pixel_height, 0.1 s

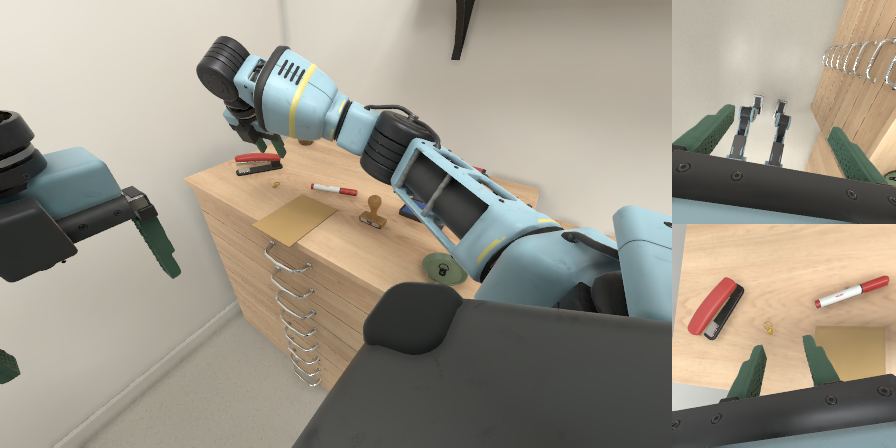R -154 236 592, 12 85 51, 92 9 -38, 44. L -207 191 129, 0 100 0, 60 0 80, 110. Camera 378, 0 62 79, 100 0 0

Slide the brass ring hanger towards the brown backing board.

R267153125507494489500 L096305186
